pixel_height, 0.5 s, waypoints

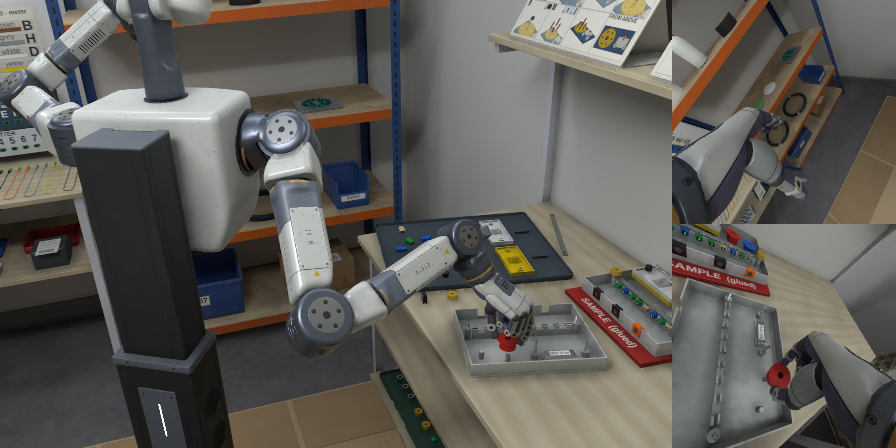R 293 746 989, 0 100 0, 87 0 -50, 22, tips 15 21 124, 15 69 125, 7 45 63, -10 43 56, -22 41 51. L -487 350 1693, 0 100 0, -26 0 -97, 96, tips 15 12 123, 21 -106 124, 4 -106 125, -13 -107 122, -28 -104 102. Base. Camera 814, -3 44 90, 100 6 0

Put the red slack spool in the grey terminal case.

R508342052500500500485t501513497i501487497m500499500r500500500l500501500 L163072464500500500500 B500500500
